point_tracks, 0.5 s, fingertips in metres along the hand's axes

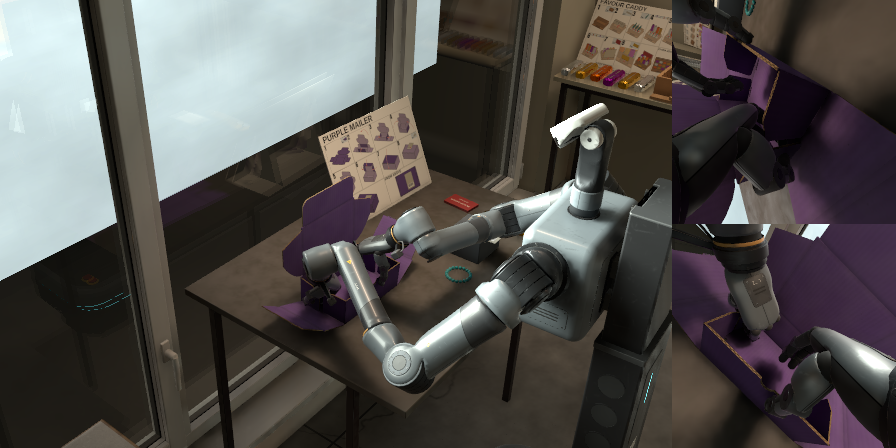R 84 134 2044, -6 83 56, -87 -32 38, 56, tips 17 8 124, 27 81 125, 6 81 124, -16 81 121. L -59 202 2039, -50 61 61, -66 18 -72, 0, tips 18 -33 107, 24 -50 108, 6 -45 63, -14 -43 56. Camera 1263, 0 -85 -53
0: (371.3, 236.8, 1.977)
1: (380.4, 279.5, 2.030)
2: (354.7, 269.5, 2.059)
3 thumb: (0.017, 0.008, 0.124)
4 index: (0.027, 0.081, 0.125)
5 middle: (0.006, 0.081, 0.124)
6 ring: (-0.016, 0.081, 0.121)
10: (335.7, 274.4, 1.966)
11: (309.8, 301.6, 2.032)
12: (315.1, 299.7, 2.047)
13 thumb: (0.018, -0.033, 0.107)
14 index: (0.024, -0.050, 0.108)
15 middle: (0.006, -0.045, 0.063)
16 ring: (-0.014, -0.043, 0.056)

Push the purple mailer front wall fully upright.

0: (370.0, 237.1, 1.980)
1: (375.8, 278.4, 2.036)
2: (356.6, 270.9, 2.058)
3 thumb: (0.016, 0.018, 0.123)
4 index: (0.026, 0.081, 0.124)
10: (335.4, 277.6, 1.972)
11: (310.0, 305.1, 2.038)
12: (315.3, 303.2, 2.052)
13 thumb: (0.020, -0.050, 0.100)
14 index: (0.023, -0.037, 0.098)
16 ring: (-0.013, -0.043, 0.056)
